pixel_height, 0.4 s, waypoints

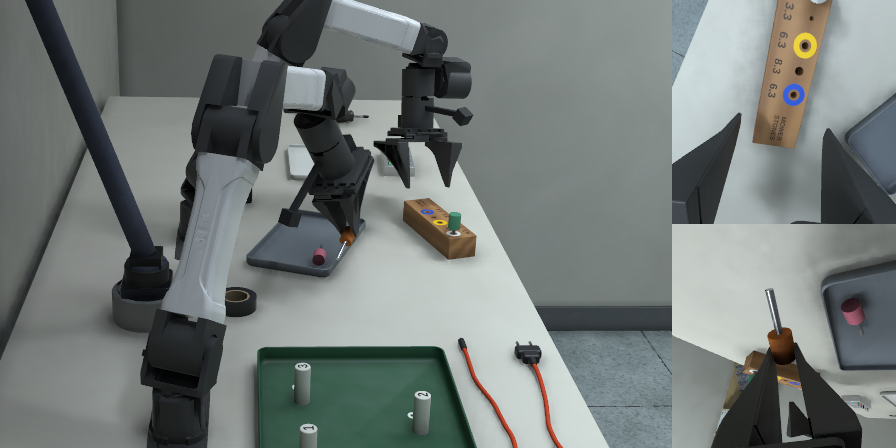R 42 656 1586, 39 86 32, -86 22 46, 19. L 183 659 1825, 2 96 -27, -92 -8 -38, 75. Camera 744, 1 38 93, 100 -4 0

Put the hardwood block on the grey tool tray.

R347228088500500500490 L422216015503502491500
